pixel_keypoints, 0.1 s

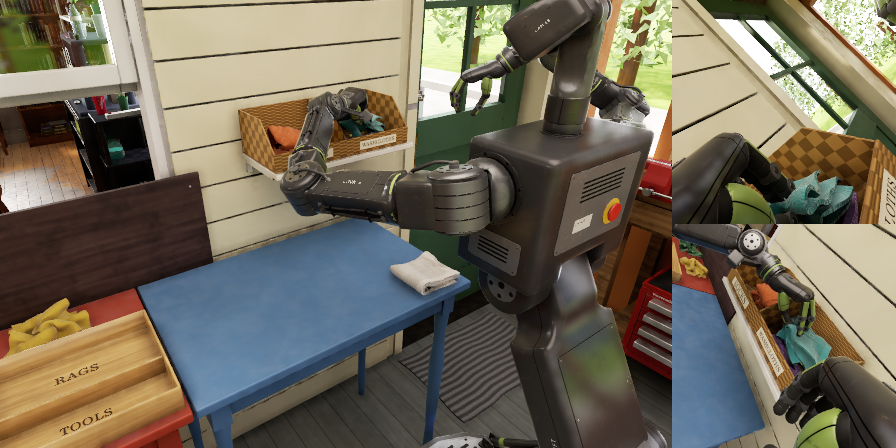R 353 -311 1244, -19 86 48, -96 -26 9, 28, tips 15 25 124, 21 68 125, 4 68 125, -12 68 121, -27 70 109. L 74 -308 1318, 26 33 91, -38 90 -22, 5, tips 15 -33 125, 23 -53 126, 4 -53 127, -13 -50 122, -28 -51 109. Base. Camera 1536, -2 -89 -46

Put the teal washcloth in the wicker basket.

R643260500638332500618324500t500500500m500501500r500500500l500500500 L514304499523345499527330500t500502499i499490499m500491498r500487500l499490501
